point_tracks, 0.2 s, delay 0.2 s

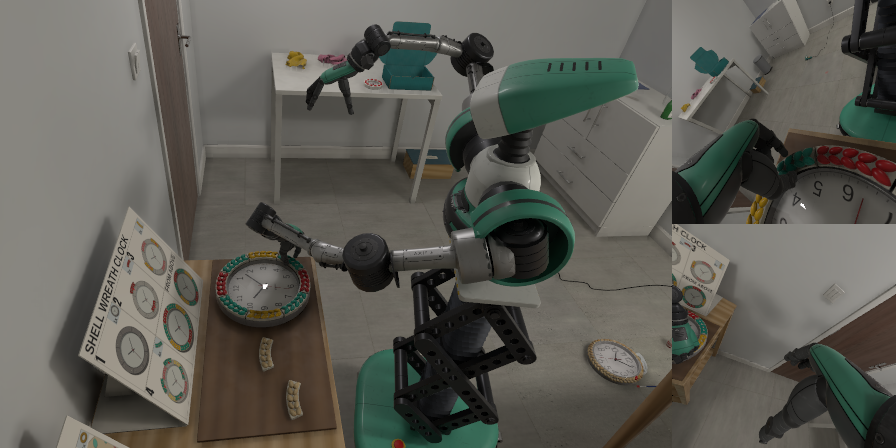R -16 -329 1296, -9 78 62, -99 -13 1, 96, tips 15 -12 123, 21 106 124, 4 106 125, -13 107 122, -28 104 102. L -129 97 1314, -9 78 62, -59 46 -67, 13, tips 15 -27 124, 15 -66 125, 7 -44 67, -10 -41 59, -21 -41 54. Base. Camera 955, 10 -78 -62
0: (333.3, 65.0, 1.222)
1: (349.8, 109.6, 1.295)
2: (309.2, 104.5, 1.297)
3: (0.015, -0.012, 0.123)
4: (0.021, 0.106, 0.124)
5: (0.004, 0.106, 0.125)
6: (-0.013, 0.107, 0.122)
7: (-0.028, 0.104, 0.102)
10: (291.4, 224.2, 1.240)
11: (286.3, 259.7, 1.303)
12: (293.9, 253.9, 1.325)
13: (0.015, -0.027, 0.124)
14: (0.015, -0.066, 0.125)
15: (0.007, -0.044, 0.067)
16: (-0.010, -0.041, 0.059)
17: (-0.021, -0.041, 0.054)
base: (0.000, 0.000, 0.000)

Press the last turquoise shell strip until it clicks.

0: (333.3, 65.0, 1.221)
1: (349.8, 109.6, 1.295)
2: (309.2, 104.5, 1.296)
10: (291.3, 220.9, 1.234)
11: (286.5, 256.6, 1.297)
12: (293.6, 251.2, 1.318)
13: (0.015, -0.031, 0.124)
14: (0.015, -0.063, 0.125)
15: (0.006, -0.044, 0.075)
16: (-0.010, -0.040, 0.066)
17: (-0.021, -0.039, 0.060)
